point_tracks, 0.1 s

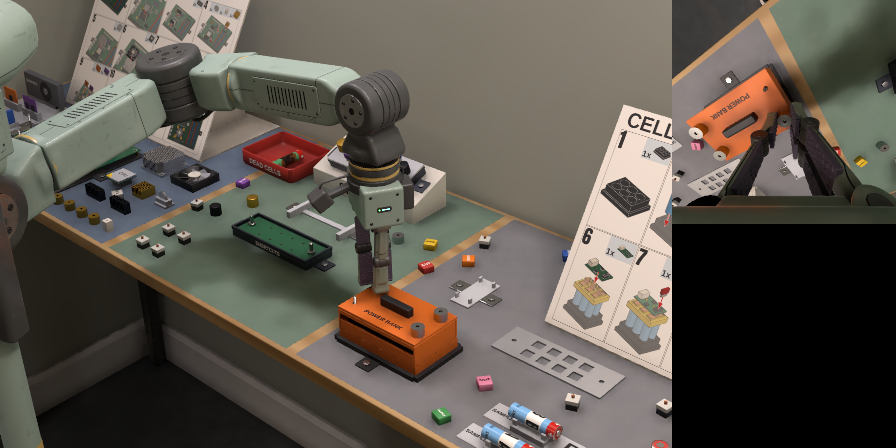R 55 68 1470, 5 87 49, -24 -46 85, 15. Base. Camera 856, -5 -87 -49
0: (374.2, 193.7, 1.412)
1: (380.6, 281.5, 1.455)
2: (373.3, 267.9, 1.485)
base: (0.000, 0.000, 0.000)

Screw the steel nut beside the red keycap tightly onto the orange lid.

0: (374.5, 193.6, 1.412)
1: (373.2, 283.7, 1.451)
2: (380.7, 265.6, 1.489)
